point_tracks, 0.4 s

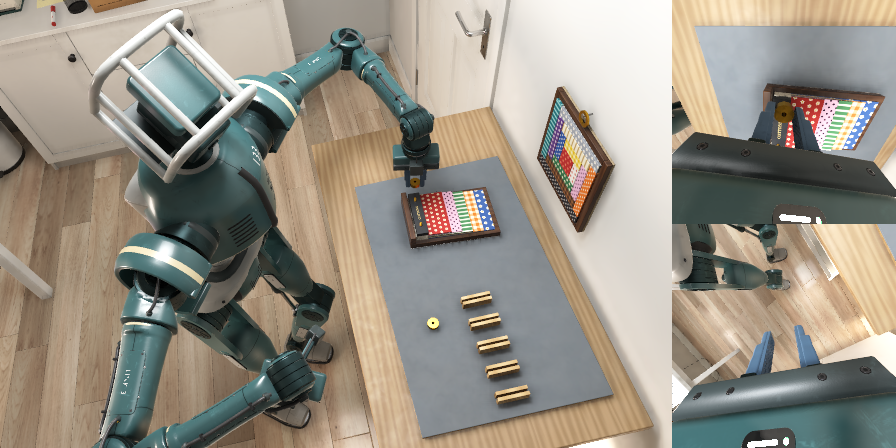R -80 305 1042, -5 34 94, 97 25 -3, 30. L 205 -110 1421, 10 56 82, 99 -3 -10, 25. Base. Camera 1237, -11 -56 -82
0: (291.3, 378.9, 0.929)
1: (279.9, 380.3, 1.043)
2: (305.3, 387.1, 1.041)
10: (414.9, 149.3, 1.322)
11: (422.9, 180.1, 1.419)
12: (405.2, 180.7, 1.423)
base: (0.000, 0.000, 0.000)

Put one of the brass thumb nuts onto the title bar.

0: (291.2, 378.9, 0.929)
1: (279.9, 380.3, 1.043)
2: (305.3, 387.1, 1.041)
10: (414.8, 158.7, 1.322)
11: (421.2, 188.9, 1.418)
12: (406.6, 189.4, 1.422)
